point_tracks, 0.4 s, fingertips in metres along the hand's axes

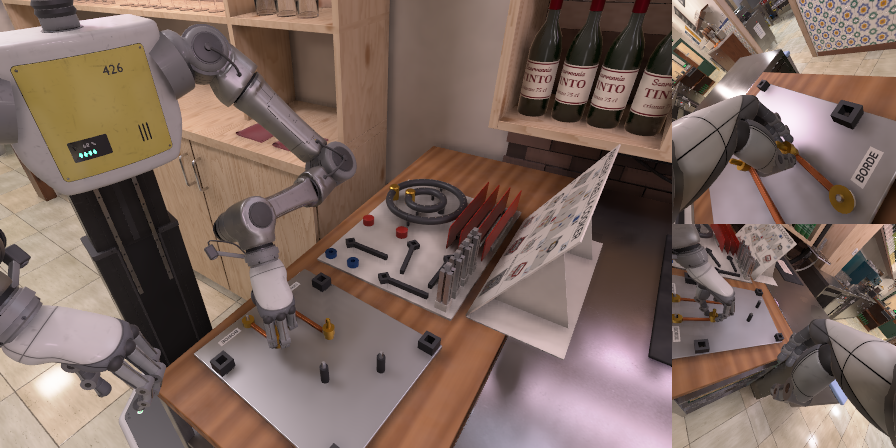R -269 204 524, 5 82 57, 100 -6 0, 38, tips 14 24 134, 25 78 135, 6 78 135, -11 78 131. L -119 216 803, 5 81 58, -42 -51 75, 17, tips 16 -33 134, 25 -65 135, 7 -67 135, -11 -44 66. Base. Camera 676, -5 -82 -58
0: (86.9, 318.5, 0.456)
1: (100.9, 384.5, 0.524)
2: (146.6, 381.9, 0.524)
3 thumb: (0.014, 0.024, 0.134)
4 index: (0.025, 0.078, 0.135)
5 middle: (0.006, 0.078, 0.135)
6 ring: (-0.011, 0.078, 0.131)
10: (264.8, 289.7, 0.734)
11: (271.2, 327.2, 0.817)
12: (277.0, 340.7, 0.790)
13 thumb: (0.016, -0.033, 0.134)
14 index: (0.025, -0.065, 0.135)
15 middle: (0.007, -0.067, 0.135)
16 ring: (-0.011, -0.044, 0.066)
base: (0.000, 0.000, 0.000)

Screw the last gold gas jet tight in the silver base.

0: (88.4, 318.1, 0.456)
1: (102.0, 384.1, 0.525)
2: (147.7, 381.6, 0.525)
3 thumb: (0.014, 0.023, 0.134)
4 index: (0.025, 0.078, 0.136)
10: (265.8, 289.2, 0.735)
11: (277.9, 329.5, 0.812)
12: (272.0, 337.5, 0.797)
13 thumb: (0.016, -0.042, 0.131)
14 index: (0.025, -0.061, 0.134)
15 middle: (0.007, -0.062, 0.133)
16 ring: (-0.011, -0.045, 0.062)
base: (0.000, 0.000, -0.001)
